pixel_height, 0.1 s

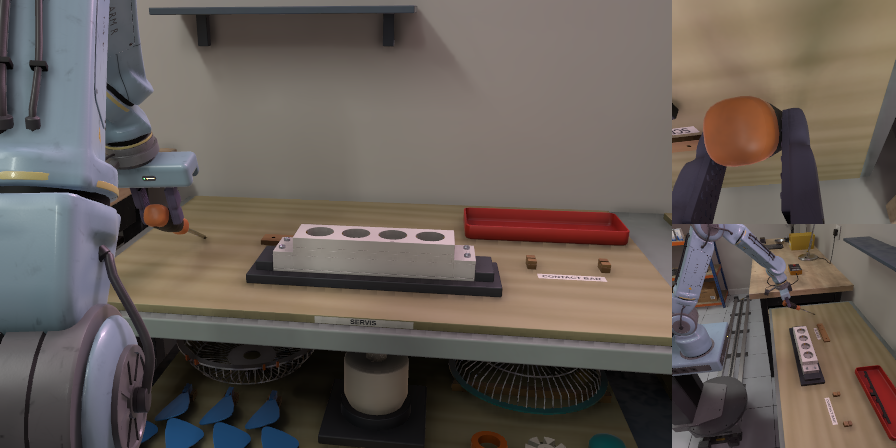R -256 266 841, 8 96 27, -99 5 14, 32. Base. Camera 367, 0 32 95, 100 1 0

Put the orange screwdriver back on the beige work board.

R148241065483501498468
